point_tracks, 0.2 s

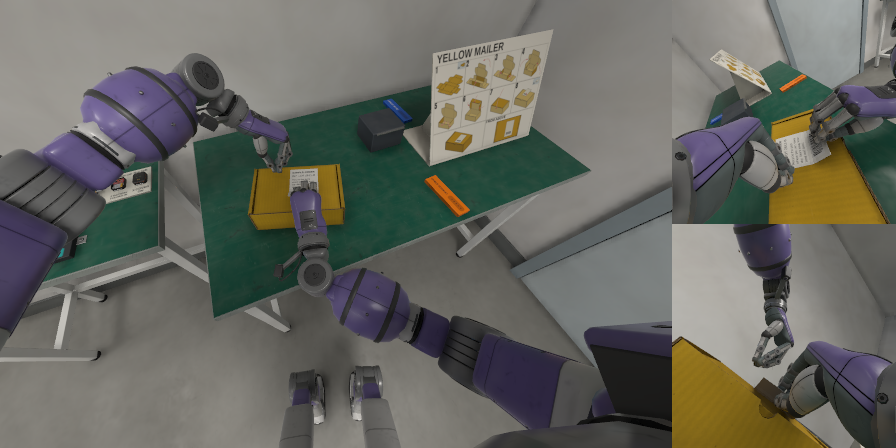R -81 -75 559, -9 -48 87, -13 -86 -49, 0, tips 16 41 124, 21 52 125, 5 51 125, -12 48 120. L -147 -143 562, -2 65 76, -94 26 -24, 0, tips 14 -40 124, 21 -49 125, 4 -52 125, -13 -51 122. Base. Head -4 59. Camera 1316, 0 -52 -86
0: (300.0, 214.5, 0.455)
1: (303.2, 196.5, 0.564)
2: (301.6, 189.1, 0.554)
3: (0.016, 0.041, 0.124)
4: (0.021, 0.052, 0.125)
5: (0.005, 0.051, 0.125)
6: (-0.012, 0.048, 0.120)
10: (266.5, 118.3, 0.471)
11: (272.6, 167.0, 0.560)
12: (280.6, 165.4, 0.565)
13: (0.014, -0.040, 0.124)
14: (0.021, -0.049, 0.125)
15: (0.004, -0.052, 0.125)
16: (-0.013, -0.051, 0.122)
base: (0.000, 0.000, 0.000)
head: (-0.069, 1.028)

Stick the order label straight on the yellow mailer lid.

0: (299.8, 215.0, 0.454)
1: (303.1, 196.9, 0.563)
2: (301.5, 189.5, 0.554)
3: (0.016, 0.054, 0.118)
4: (0.020, 0.044, 0.122)
5: (0.005, 0.046, 0.122)
10: (285.9, 124.4, 0.489)
11: (288.8, 170.6, 0.578)
12: (296.5, 169.1, 0.583)
13: (0.015, -0.046, 0.122)
14: (0.021, -0.050, 0.125)
